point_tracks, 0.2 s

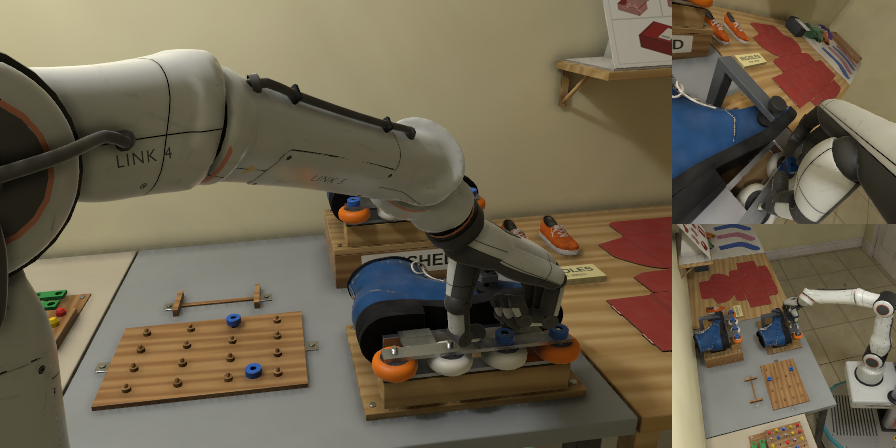R 205 149 729, 5 92 38, 92 -20 35, 13, tips 25 43 154, 25 92 157, 9 62 105, -14 57 94, -30 55 85. Base. Camera 516, -5 -92 -38
0: (498.0, 254.0, 0.683)
1: (482.2, 340.6, 0.723)
2: (503.1, 333.8, 0.735)
3: (0.025, 0.043, 0.154)
4: (0.025, 0.092, 0.157)
5: (0.009, 0.062, 0.105)
6: (-0.014, 0.057, 0.094)
7: (-0.030, 0.055, 0.085)
base: (0.000, 0.000, 0.000)

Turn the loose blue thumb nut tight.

0: (514.7, 261.8, 0.663)
1: (497.4, 350.4, 0.703)
2: (518.3, 343.5, 0.715)
3: (0.024, 0.042, 0.155)
4: (0.025, 0.090, 0.157)
5: (0.008, 0.062, 0.105)
